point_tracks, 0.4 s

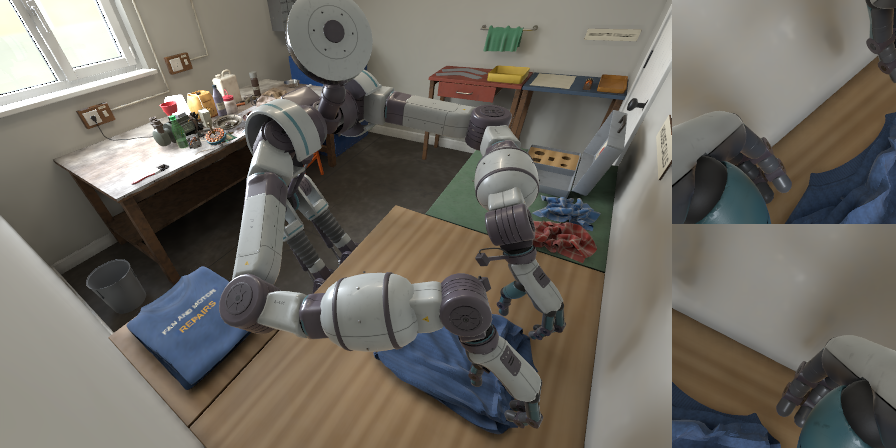R 325 344 640, 3 75 66, 72 45 -54, 56, tips 21 20 153, 30 96 155, 6 96 154. L 449 234 766, 2 75 66, -67 -48 56, 56, tips 21 -20 153, 30 -96 155, 5 -96 155. Base. Camera 797, -8 -77 -63
0: (515.4, 366.2, 0.560)
1: (476.9, 379.2, 0.660)
2: (513.9, 406.6, 0.619)
3: (0.021, 0.020, 0.153)
4: (0.030, 0.096, 0.155)
5: (0.006, 0.096, 0.154)
10: (539.8, 289.1, 0.686)
11: (504.2, 309.1, 0.787)
12: (535.4, 329.6, 0.744)
13: (0.021, -0.020, 0.153)
14: (0.030, -0.096, 0.155)
15: (0.005, -0.096, 0.155)
base: (0.000, 0.000, 0.000)

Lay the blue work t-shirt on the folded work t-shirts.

0: (521.6, 381.2, 0.580)
1: (483.5, 390.5, 0.682)
2: (520.0, 419.8, 0.638)
3: (0.022, 0.019, 0.153)
4: (0.030, 0.097, 0.155)
5: (0.006, 0.097, 0.154)
10: (543.6, 308.1, 0.698)
11: (507.6, 324.4, 0.801)
12: (539.1, 346.7, 0.756)
13: (0.022, -0.018, 0.153)
14: (0.030, -0.097, 0.155)
15: (0.006, -0.097, 0.155)
